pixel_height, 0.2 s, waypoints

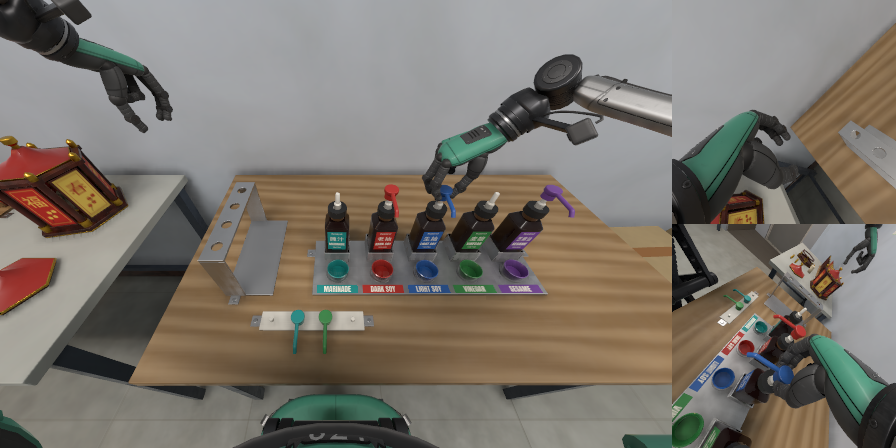R 228 299 365, 0 100 0, -100 0 -1, 16, tips 16 32 123, 24 62 124, 6 64 125, -10 40 61, -21 39 55. L -367 186 457, 1 100 0, -21 0 -98, 39, tips 15 -20 125, 24 -74 125, 6 -74 125, -10 -40 66, -21 -39 60. Base. Head 0 41. Camera 519, 0 73 68, 100 0 0

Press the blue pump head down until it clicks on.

R445190226500500500485t500513496i499494498m500490496r500501496l500501497 L151118333500500500500t500499500i500499500m500500500r500500500l501500500 B500500500
